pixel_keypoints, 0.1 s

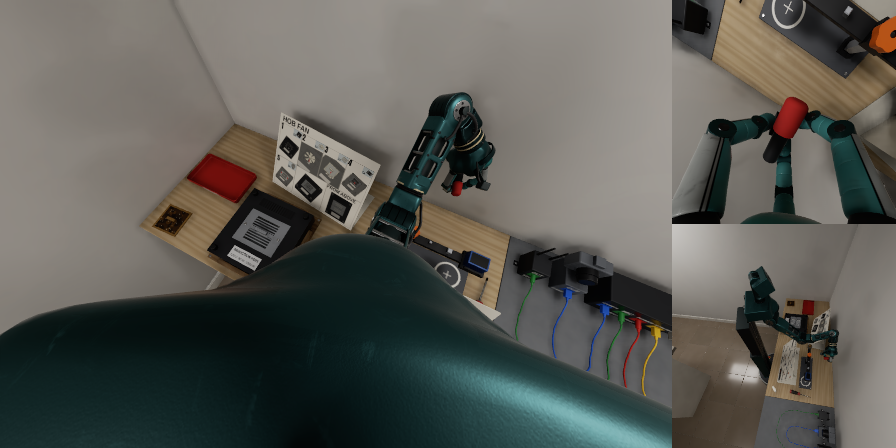R 348 -117 647, 21 41 89, -88 -31 35, 23, tips 0 -20 151, 17 10 152, -17 10 152. Base. Camera 1690, 0 -40 -92

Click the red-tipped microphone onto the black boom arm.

R633398488624442495614438487t500517491i475486484m524489486 B455500505
